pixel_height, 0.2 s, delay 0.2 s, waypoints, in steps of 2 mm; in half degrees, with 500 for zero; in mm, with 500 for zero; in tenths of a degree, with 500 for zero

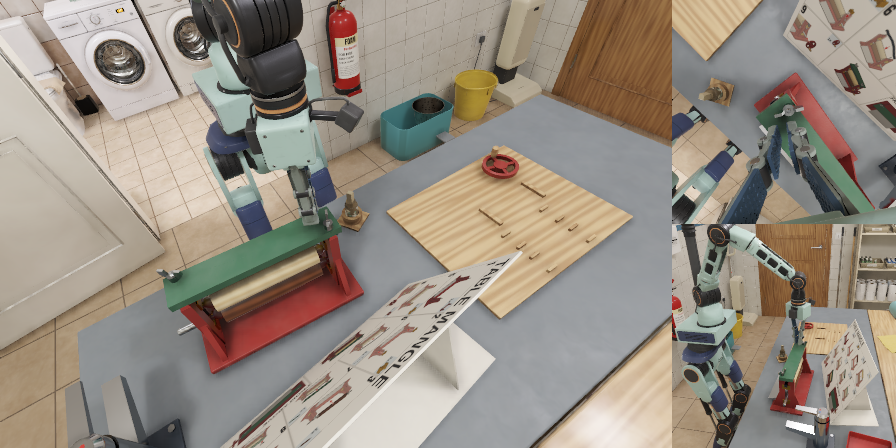R -85 375 363, 0 100 0, 9 0 -100, 12. Base. Camera 1407, -8 75 66, 99 11 0

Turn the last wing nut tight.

R313215515500496500540 B500499500
